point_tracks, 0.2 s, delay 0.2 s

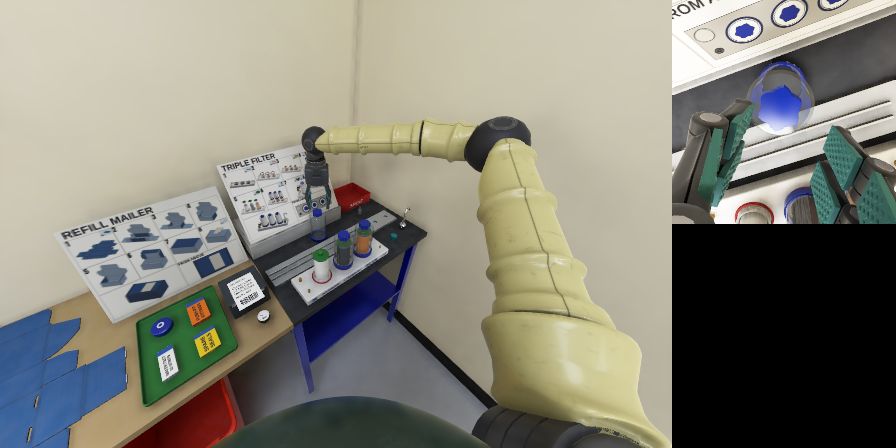R -67 -83 857, 0 79 62, 100 -2 2, 56. Base. Head -16 39. Camera 1465, 0 -78 -63
0: (316.0, 172.1, 0.783)
1: (307.6, 201.3, 0.856)
2: (327.5, 201.0, 0.858)
base: (0.000, 0.000, 0.000)
head: (-0.286, 0.679)

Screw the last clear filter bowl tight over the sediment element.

0: (314.1, 174.6, 0.803)
1: (306.4, 204.2, 0.870)
2: (325.4, 201.1, 0.887)
